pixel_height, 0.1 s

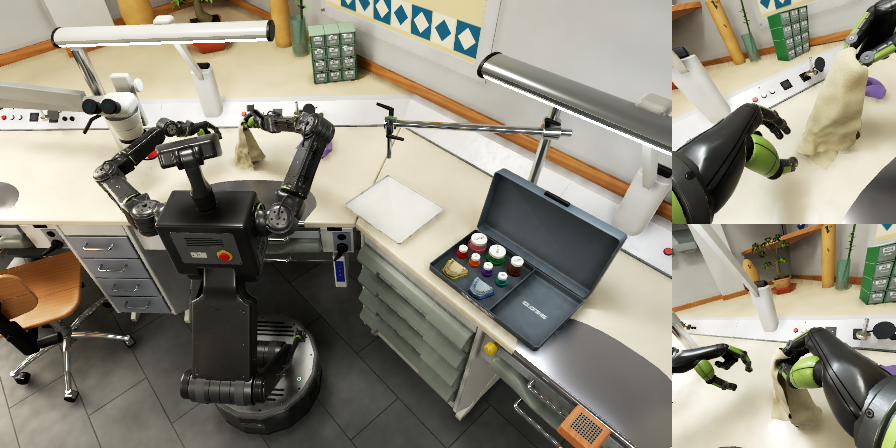R -446 1021 1586, -77 62 14, 3 -17 98, 0, tips 17 53 119, 24 57 126, 6 43 118, -10 43 56, -22 42 51. L -586 1096 1602, 47 88 4, -32 21 -92, 37, tips 14 -20 125, 24 -73 125, 6 -73 126, -10 -40 66, -22 -39 59. Base. Camera 1235, -4 71 70, 100 6 0

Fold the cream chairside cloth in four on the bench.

R243121234512507485500t503520488i496482492m499497499r500500500l501499501 L215140139500500500499t500500500i500500500m500500500r500500500l500500499 B500500500
